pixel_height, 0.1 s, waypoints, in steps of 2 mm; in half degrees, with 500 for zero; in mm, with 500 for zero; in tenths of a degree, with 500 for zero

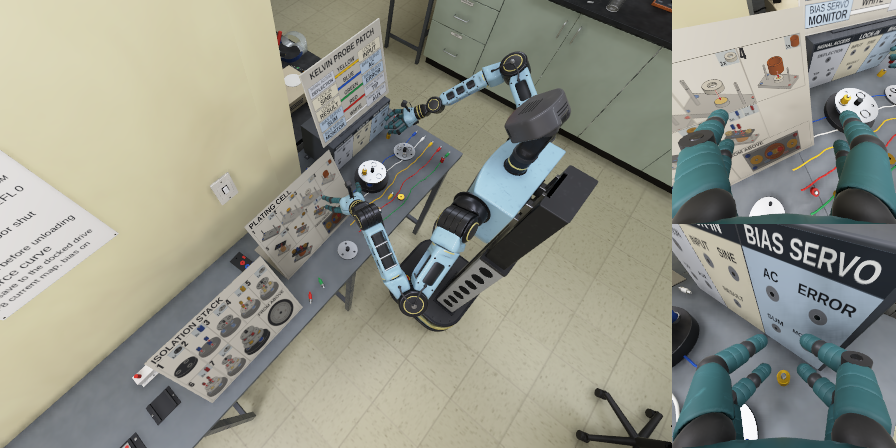R 232 1135 1084, -81 58 7, 8 0 100, 33, tips 19 -25 131, 19 24 131, -19 23 131, -19 -23 131. L 13 1002 621, -33 61 72, 91 0 42, 112, tips 19 66 131, 19 -66 131, -19 -66 131, -19 66 131. Base. Camera 2067, -1 89 45, 100 1 0

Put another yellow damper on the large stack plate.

R387129451500499503499i500500500m500501500r500499499 L342195533500501500500i500500500m500500500 B500499500
